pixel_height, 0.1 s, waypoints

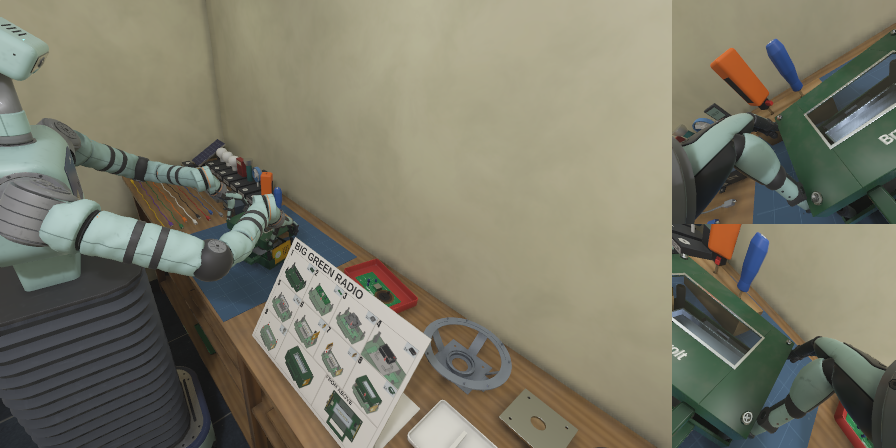R -158 635 954, -12 99 11, 63 -1 77, 81, tips 15 -13 102, 15 89 104, 3 93 105. L -340 636 1098, 15 98 -10, -56 0 -83, 81, tips 8 9 103, 18 -96 101, 3 -94 105. Base. Camera 738, 2 51 86, 100 -4 0

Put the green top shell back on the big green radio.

R281237101499501502500t518504499i502501500m500500500 L239216101500500500500t510502500i505500499m500500500 B500500500
